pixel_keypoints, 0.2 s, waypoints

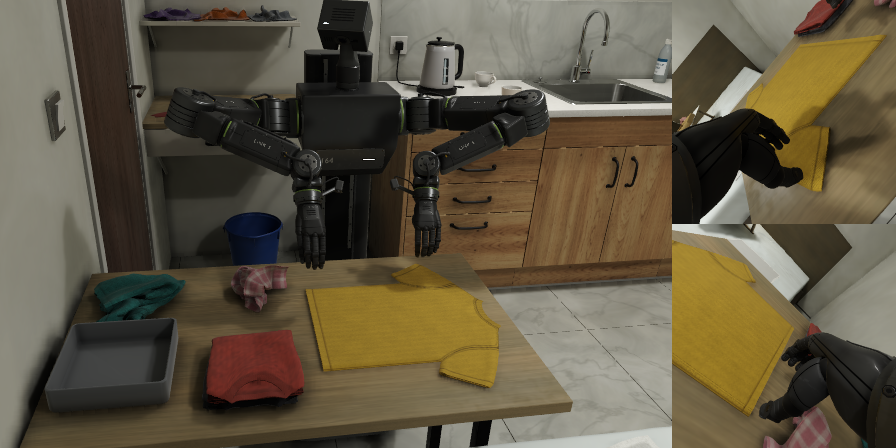R -44 72 1330, -2 91 42, 17 42 -89, 63, tips 13 2 105, 18 77 105, 3 78 105, -10 76 102, -23 78 91. L 203 59 1459, -3 91 42, 4 -42 91, 35, tips 13 -15 105, 17 -64 106, 4 -63 105, -10 -64 102, -23 -66 92. Base. Camera 1489, 2 -91 -42

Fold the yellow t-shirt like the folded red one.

R480483505477545502482568509t500504500i500493500m500495500r500495500l499495501 L584471502579530504582547500t500501500i500500500m500499501r500500500l500500500 B500500500
